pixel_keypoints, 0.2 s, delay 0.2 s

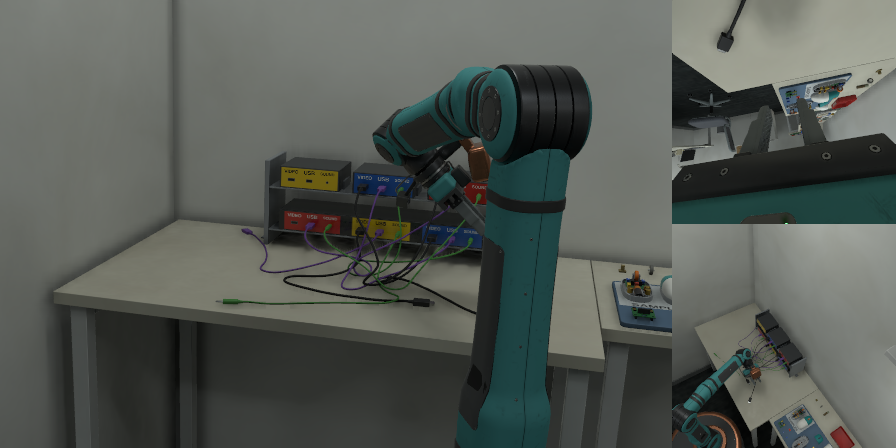R 273 2 1640, 68 73 6, 18 -25 95, 33. Camera 565, 4 -97 -25

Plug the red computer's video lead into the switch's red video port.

R606468503634553483649544477
